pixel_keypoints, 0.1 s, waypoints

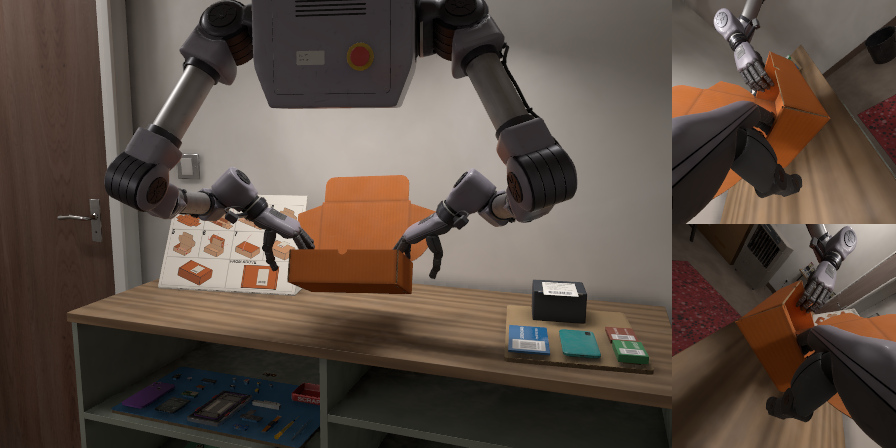R 185 106 1446, 0 94 33, -96 -10 28, 58, tips 15 15 124, 24 89 124, 5 88 125, -14 88 122, -35 81 109. L -111 95 1511, 12 94 32, -98 7 17, 58, tips 15 -14 124, 24 -86 125, 5 -89 126, -15 -91 121, -35 -80 110. Base. Camera 498, -1 -99 -17

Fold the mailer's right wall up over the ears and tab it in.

R585496498596573502569567498t500499500i499485501m500487498r501488499l500499500 L443490501437563500463561503t500500500i499515499m500522496r502525498l500500500 B500500500
